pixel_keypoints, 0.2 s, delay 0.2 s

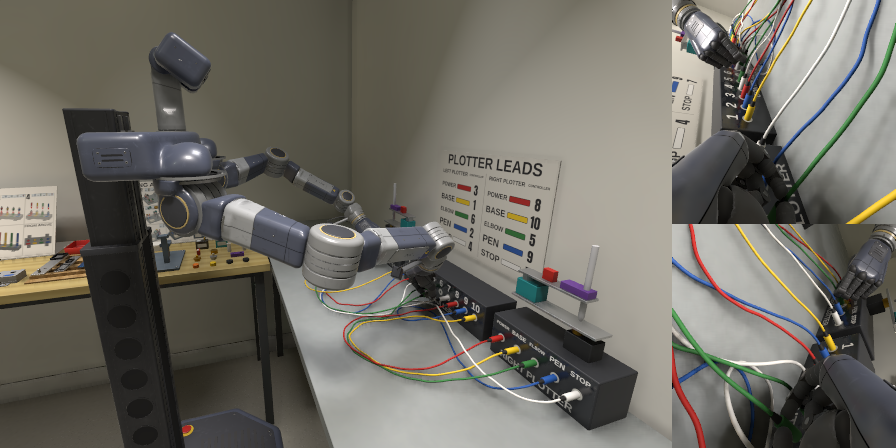R 249 199 934, 39 86 34, -34 -21 92, 1, tips 16 35 107, 18 57 109, 7 45 63, -10 43 56, -22 42 51. L 157 112 1253, 50 78 36, -30 -24 92, 0, tips 18 -35 106, 19 -53 107, 7 -44 74, -10 -40 66, -21 -39 59. Base. Camera 486, -1 -96 -27

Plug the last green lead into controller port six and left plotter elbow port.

R575553500590608504588605496t501505498i501495497m500500500r500500500l500500500 L527505503t501486493i502513492m500500495r500500495l501499496 B500500500
